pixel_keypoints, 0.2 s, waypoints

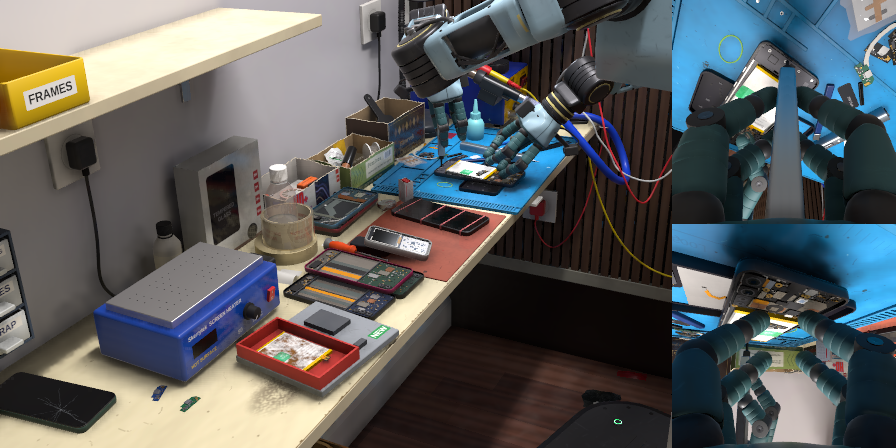R 305 -116 1646, -67 64 37, -7 44 -90, 20, tips 19 -18 131, 19 18 131, -19 18 131, -19 -18 131. L 225 -170 1688, 24 88 40, -8 -39 92, 7, tips 19 13 131, 19 -10 131, -19 -4 129, -19 6 130. Base. Camera 645, -5 -91 -42

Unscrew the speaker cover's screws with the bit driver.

R706349504658408505660422502t504496501i500501501m500500500r500500500 L602284500607367504615370511t500484493i497524487m500519488r500479488 B500500500
